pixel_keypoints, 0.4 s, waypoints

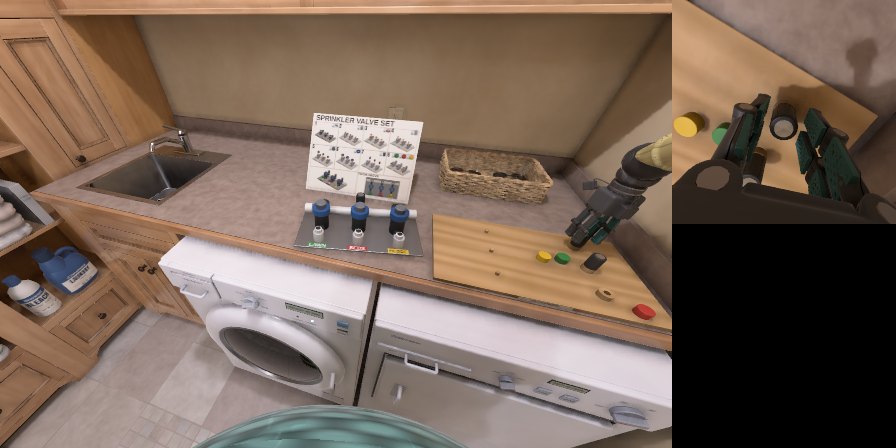R 734 30 723, -1 76 64, 100 5 -5, 43. Base. Camera 558, 0 -76 -65

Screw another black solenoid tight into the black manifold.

R776463501742514499750514502 B500500500
